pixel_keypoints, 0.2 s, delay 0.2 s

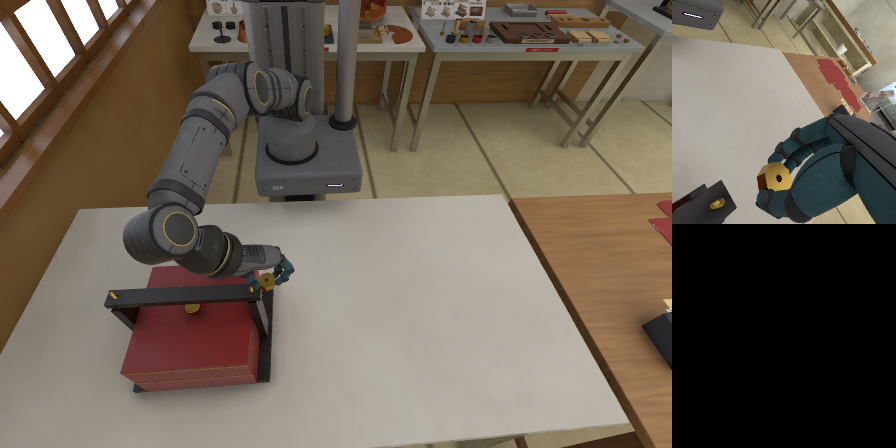R -117 96 573, -3 64 77, 93 -26 26, 22, tips 12 21 104, 21 55 105, 6 56 105. Base. Camera 754, 4 -64 -77

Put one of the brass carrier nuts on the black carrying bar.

R398512507403581509419573504t503518495i497491497m500492497 B500500500
